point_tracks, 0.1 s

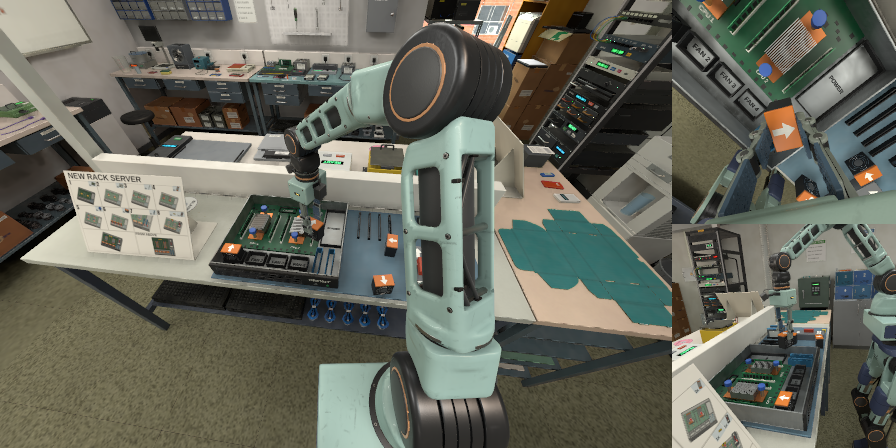R -75 -3 724, 1 68 73, 55 -61 57, 37. Base. Head -1 47. Camera 697, 0 -68 -73
0: (308.4, 192.9, 0.636)
1: (306.4, 227.4, 0.708)
2: (317.0, 216.7, 0.740)
base: (0.000, 0.000, 0.000)
head: (-0.018, 0.820)

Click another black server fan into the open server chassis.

0: (289.6, 195.2, 0.630)
1: (291.0, 229.1, 0.703)
2: (298.8, 219.6, 0.731)
